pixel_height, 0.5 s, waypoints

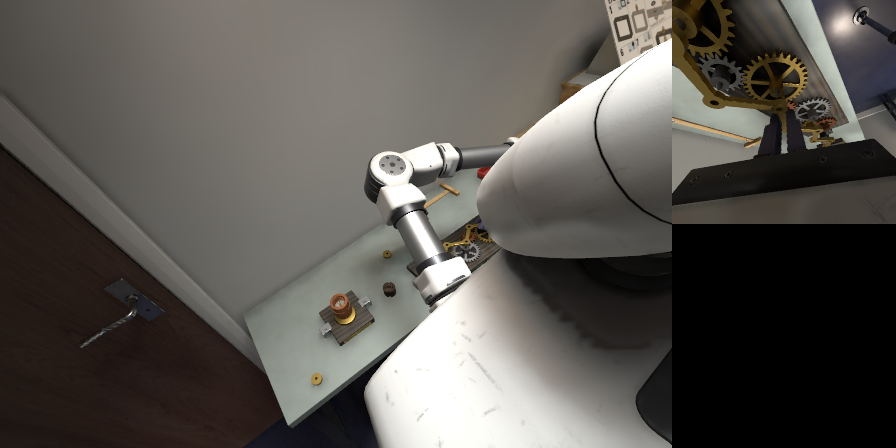R 234 675 599, -50 87 -5, 10 0 -99, 9. Base. Camera 746, -18 68 71, 97 26 0

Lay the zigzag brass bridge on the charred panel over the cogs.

R481224061500499500491
